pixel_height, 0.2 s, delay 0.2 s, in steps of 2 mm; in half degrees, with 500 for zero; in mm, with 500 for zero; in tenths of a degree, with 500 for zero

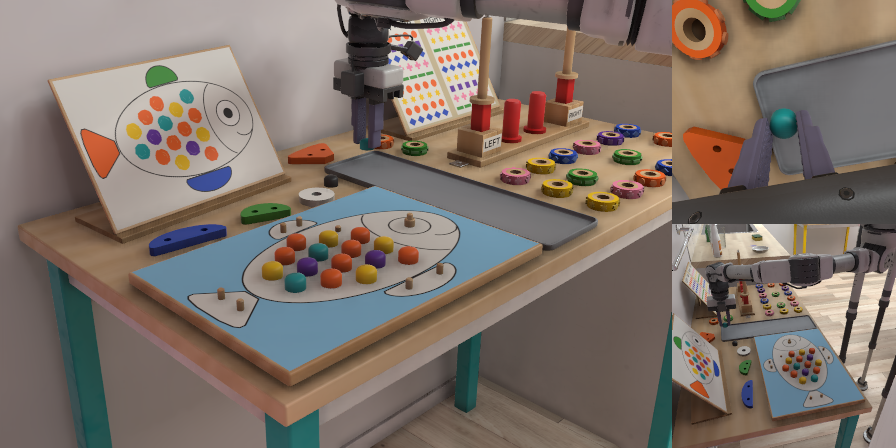R 47 385 1247, -1 100 0, 69 1 -73, 23. Base. Camera 1200, 0 40 92, 100 1 0

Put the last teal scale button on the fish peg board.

R360133422500500500477 B500500500
